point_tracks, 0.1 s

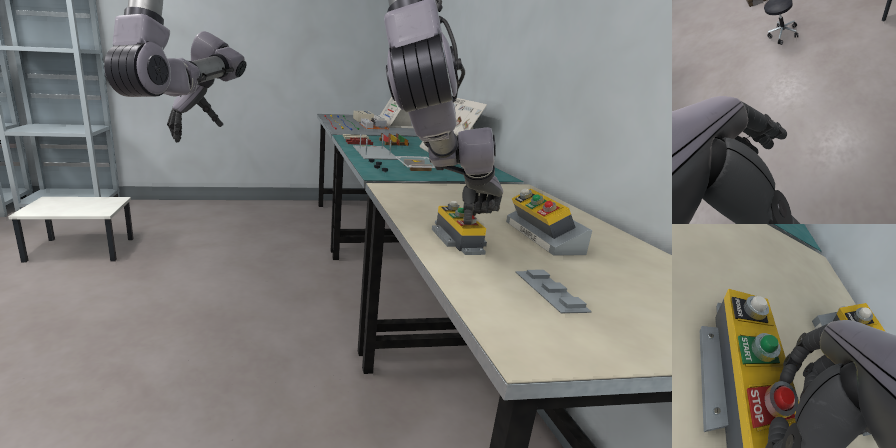R 325 -3 1085, -4 94 33, 54 -25 80, 19, tips 15 23 108, 23 69 110, 5 44 70, -11 40 64, -27 37 57. L -382 -266 1258, 19 76 62, 96 -27 4, 96, tips 15 12 123, 26 -105 124, 5 -106 125, -16 -106 122, -40 -102 103. Base. Camera 1211, 4 -94 -34
0: (477.9, 172.6, 1.046)
1: (468.1, 223.7, 1.070)
2: (473.0, 219.7, 1.101)
3: (0.015, 0.023, 0.108)
4: (0.023, 0.069, 0.110)
5: (0.005, 0.044, 0.070)
6: (-0.011, 0.040, 0.064)
7: (-0.027, 0.037, 0.057)
10: (180.3, 86.6, 1.183)
11: (218.0, 121.8, 1.260)
12: (177.4, 132.9, 1.255)
13: (0.015, 0.012, 0.123)
14: (0.026, -0.105, 0.124)
15: (0.005, -0.106, 0.125)
16: (-0.016, -0.106, 0.122)
17: (-0.040, -0.102, 0.103)
base: (0.000, 0.000, 0.000)

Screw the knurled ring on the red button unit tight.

0: (478.4, 171.8, 1.046)
1: (469.9, 223.1, 1.069)
2: (471.7, 218.4, 1.103)
5: (0.005, 0.044, 0.074)
6: (-0.011, 0.040, 0.066)
7: (-0.027, 0.037, 0.059)
